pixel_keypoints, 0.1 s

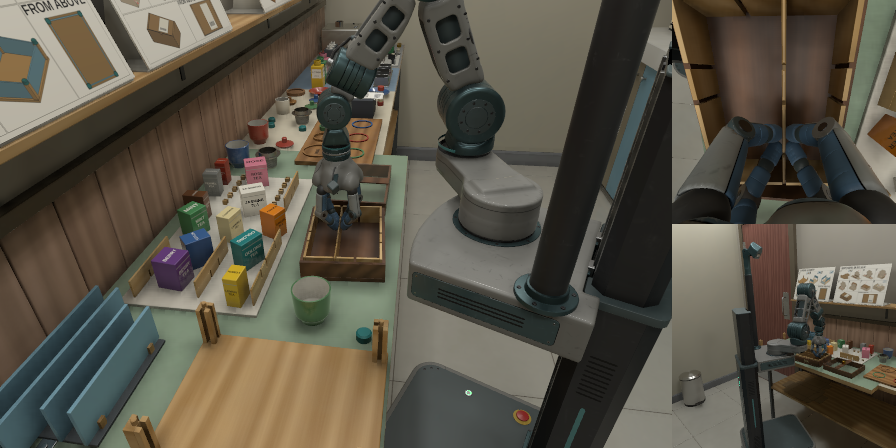R 9 -7 1039, 5 85 52, -64 -37 67, 11, tips 0 -15 156, 15 0 157, 0 15 157, -15 0 156. Base. Camera 600, -2 -84 -54

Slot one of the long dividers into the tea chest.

R501423500508499498498489502t500499500i501500500m500501500r499500500 B500500500
